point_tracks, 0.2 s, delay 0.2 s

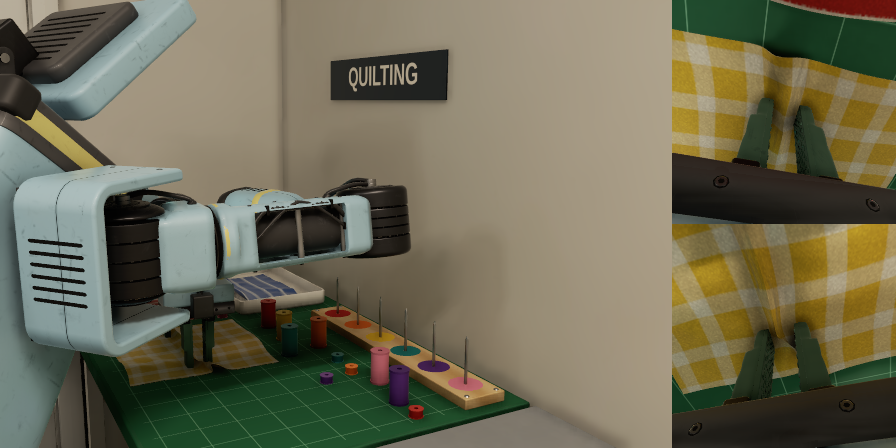R -220 214 1136, 0 99 17, 90 -7 43, 19. L -289 189 1281, 0 98 18, 91 -7 41, 20. Base. Camera 418, 0 -99 -17
0: (194.9, 283.8, 1.116)
1: (185.3, 358.6, 1.128)
2: (209.4, 354.9, 1.145)
10: (171.9, 262.8, 1.260)
11: (185.5, 326.2, 1.289)
12: (163.5, 329.2, 1.272)
base: (0.000, 0.000, 0.000)

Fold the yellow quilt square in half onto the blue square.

0: (194.8, 284.9, 1.118)
1: (186.6, 359.6, 1.129)
2: (208.2, 356.2, 1.144)
10: (172.4, 263.7, 1.261)
11: (184.9, 327.2, 1.290)
12: (165.1, 329.8, 1.275)
